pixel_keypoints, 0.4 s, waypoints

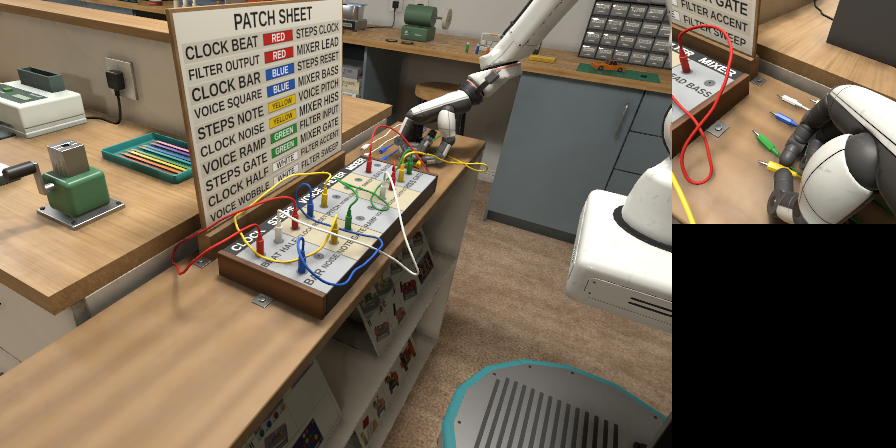R 200 -143 1083, -19 97 12, -95 -22 23, 0, tips 24 54 155, 26 80 157, 9 61 105, -14 57 93, -30 55 84. Base. Camera 421, 6 -86 -51

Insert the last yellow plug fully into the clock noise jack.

R593335499586410499578408499t501503498i501495498m500500492r500500493l501502495 B500500500
